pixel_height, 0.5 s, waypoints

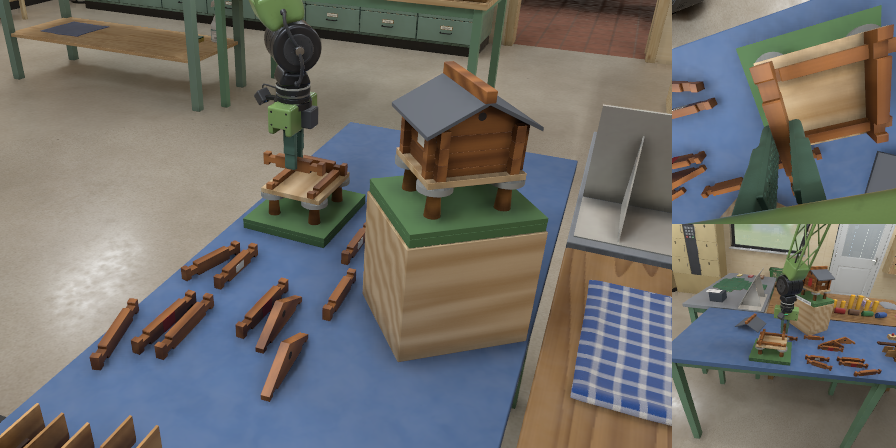R -70 545 1187, 0 100 1, 42 -1 91, 13. Base. Camera 676, 1 49 87, 100 -2 0

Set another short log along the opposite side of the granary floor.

R293184095500500500487 B500500500
